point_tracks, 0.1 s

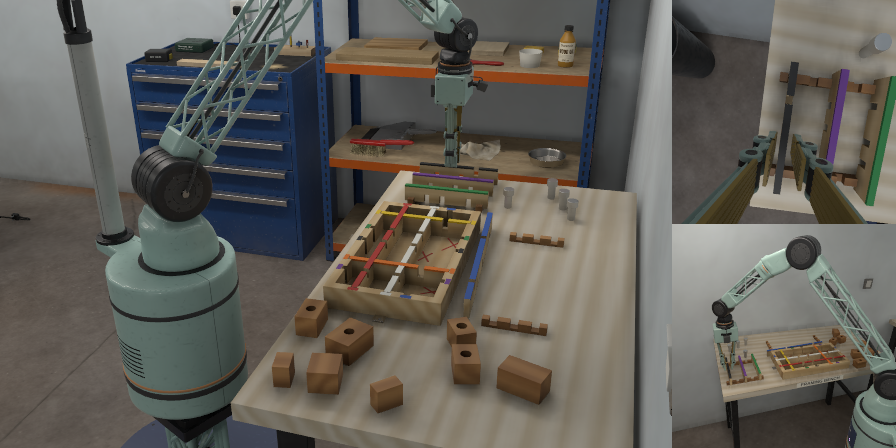R 322 -187 2110, 4 90 43, -34 42 -84, 24. Base. Camera 1682, -4 -90 -44
0: (452.6, 113.7, 2.058)
1: (453.1, 152.7, 2.128)
2: (449.7, 158.2, 2.091)
base: (0.000, 0.000, 0.000)

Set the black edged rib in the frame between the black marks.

0: (452.4, 119.4, 2.064)
1: (452.9, 158.1, 2.135)
2: (449.5, 163.7, 2.098)
